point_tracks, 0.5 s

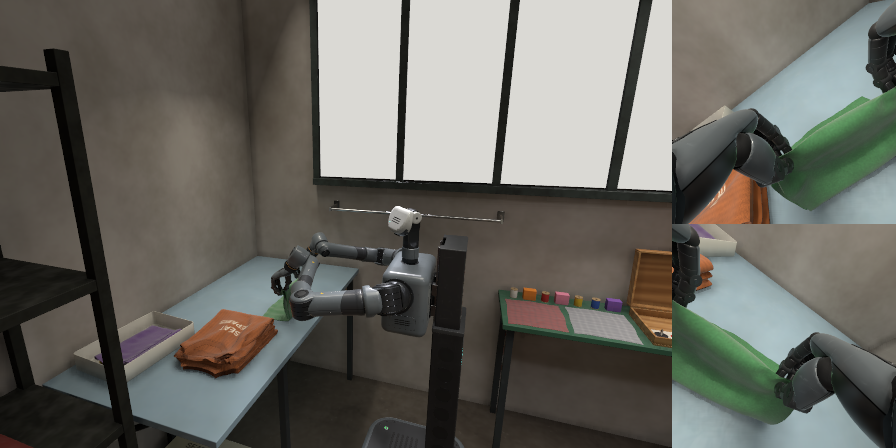R -180 275 1911, 2 98 18, -94 -4 35, 3, tips 18 40 121, 25 60 124, 6 61 124, -13 56 121. L -246 311 1736, 4 95 29, 94 6 -33, 2, tips 18 -41 122, 25 -59 125, 6 -59 124, -13 -54 121. Base. Camera 1680, -1 -97 -26
0: (299.1, 253.8, 1.890)
1: (302.1, 276.6, 1.907)
2: (298.0, 276.2, 1.915)
3: (0.018, 0.040, 0.121)
4: (0.025, 0.060, 0.124)
5: (0.006, 0.061, 0.124)
6: (-0.013, 0.056, 0.121)
10: (280.0, 265.9, 1.701)
11: (284.4, 289.8, 1.733)
12: (280.2, 289.3, 1.740)
13: (0.018, -0.041, 0.122)
14: (0.025, -0.059, 0.125)
15: (0.006, -0.059, 0.124)
16: (-0.013, -0.054, 0.121)
base: (0.000, 0.000, 0.000)

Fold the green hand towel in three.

0: (305.6, 254.4, 1.877)
1: (306.9, 277.2, 1.898)
2: (303.3, 276.6, 1.905)
3: (0.019, 0.049, 0.118)
4: (0.024, 0.052, 0.121)
5: (0.006, 0.057, 0.122)
6: (-0.014, 0.056, 0.121)
10: (287.8, 267.1, 1.688)
11: (290.4, 291.1, 1.722)
12: (286.5, 290.3, 1.728)
13: (0.019, -0.052, 0.117)
14: (0.024, -0.049, 0.121)
15: (0.006, -0.055, 0.122)
base: (0.000, 0.000, 0.001)
